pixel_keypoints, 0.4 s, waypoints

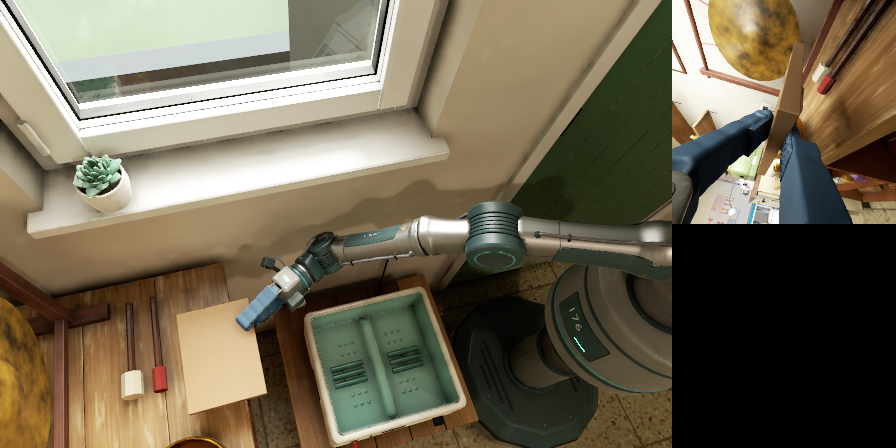R -195 217 987, -70 61 -37, -6 47 88, 15. Camera 1096, 6 -47 -88

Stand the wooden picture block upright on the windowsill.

R452572403402626420405631408
